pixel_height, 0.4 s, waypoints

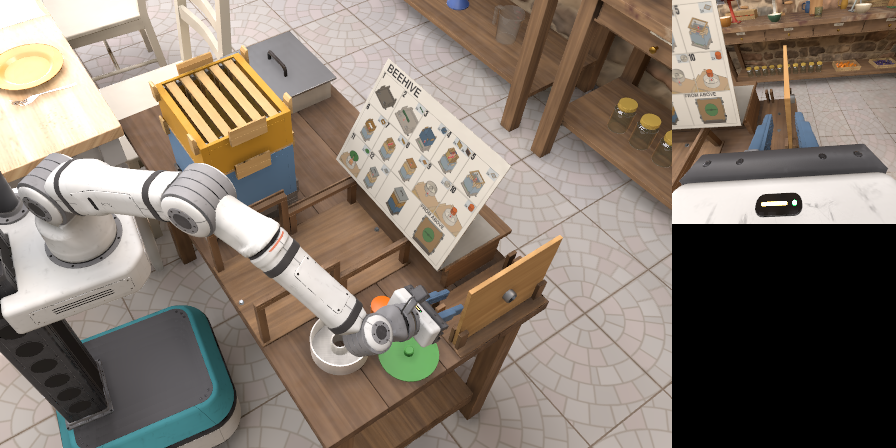R 221 1065 626, 76 39 52, 57 -1 -82, 31. Base. Camera 1288, 0 79 61, 100 0 0

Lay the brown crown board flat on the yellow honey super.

R451304221501503499500 B500500500
